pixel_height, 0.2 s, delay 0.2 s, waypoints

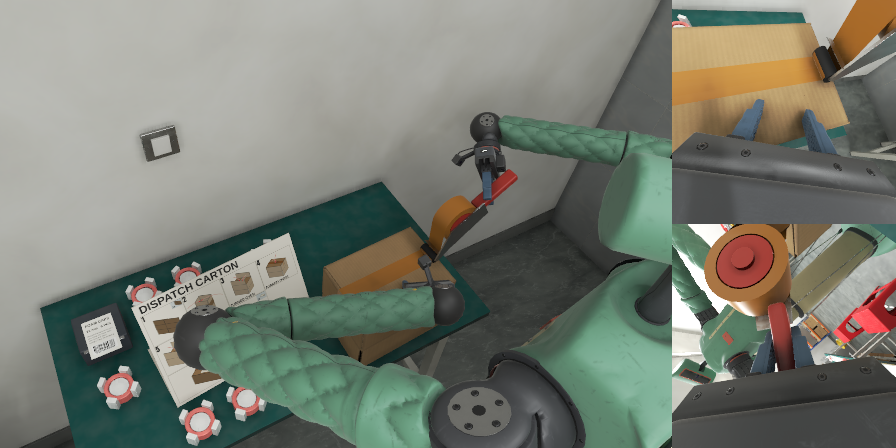R 443 1017 988, -6 32 -95, 44 86 26, 22. L 264 1146 803, -9 68 73, 99 0 12, 55. Base. Camera 1375, 4 75 65, 100 -5 0

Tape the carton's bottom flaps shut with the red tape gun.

R495199337495500507478 L416285223498500500500 B500500499
